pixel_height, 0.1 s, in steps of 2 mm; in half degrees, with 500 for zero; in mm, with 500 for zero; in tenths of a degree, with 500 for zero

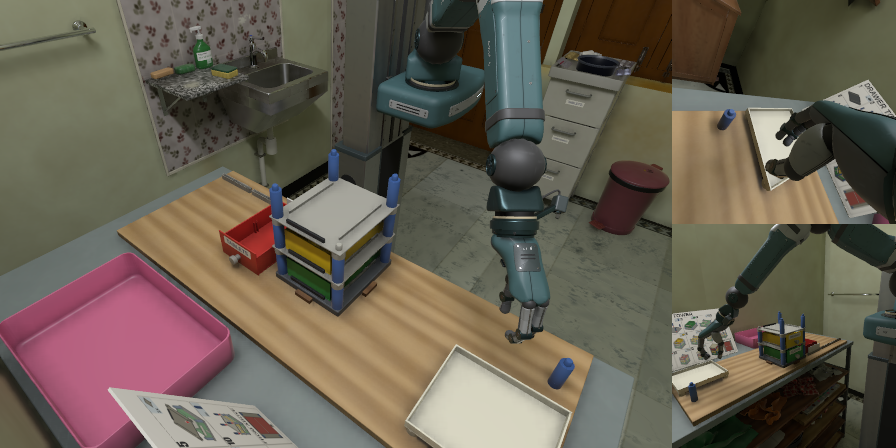R 280 503 396, 0 100 1, 1 1 -100, 33, tips 15 23 125, 24 71 125, 6 71 125. Base. Camera 1486, 1 63 78, 100 -2 0

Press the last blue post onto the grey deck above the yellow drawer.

R543337484499493499501t500500500i500500500m500501500 B500500500
